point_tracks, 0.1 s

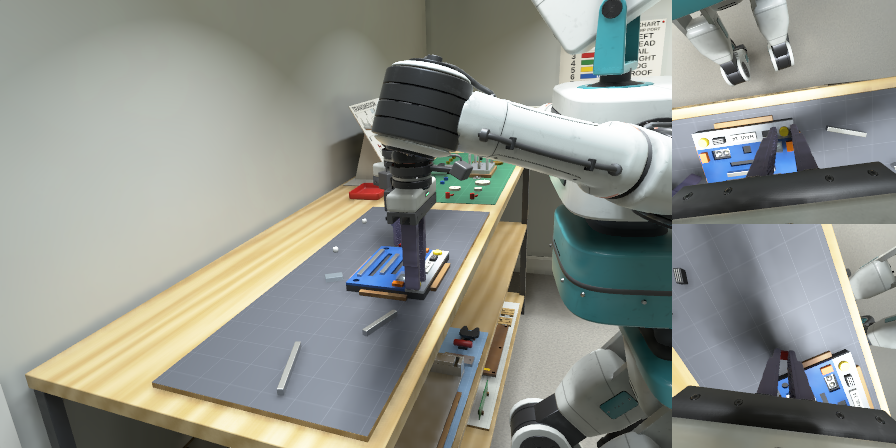R 145 36 1096, 8 95 30, 54 22 -82, 14. L 138 94 877, 8 95 30, -42 31 -85, 25. Base. Camera 408, -8 -95 -31
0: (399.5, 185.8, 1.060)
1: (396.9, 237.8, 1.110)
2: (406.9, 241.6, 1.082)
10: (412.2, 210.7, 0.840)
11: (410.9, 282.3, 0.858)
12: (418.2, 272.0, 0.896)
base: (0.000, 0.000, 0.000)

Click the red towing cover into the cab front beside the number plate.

0: (399.1, 175.3, 1.051)
1: (398.5, 228.9, 1.095)
2: (404.6, 231.0, 1.079)
10: (410.5, 198.2, 0.833)
11: (408.9, 271.3, 0.848)
12: (417.0, 260.2, 0.890)
